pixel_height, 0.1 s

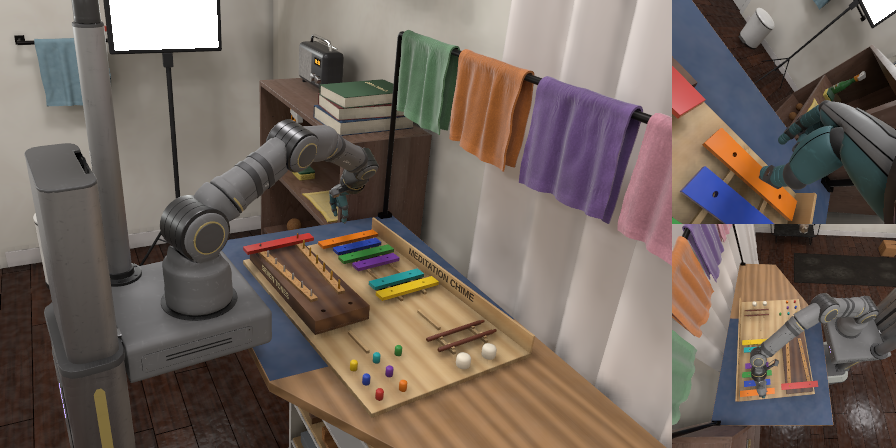R 42 733 1548, 8 100 3, -49 1 87, 20, tips 13 16 105, 13 62 106, 5 36 62. Base. Camera 838, 2 44 90, 100 -4 0

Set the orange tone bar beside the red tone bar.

R348222077502500498499t500500500i500500500m500500500 B500500500
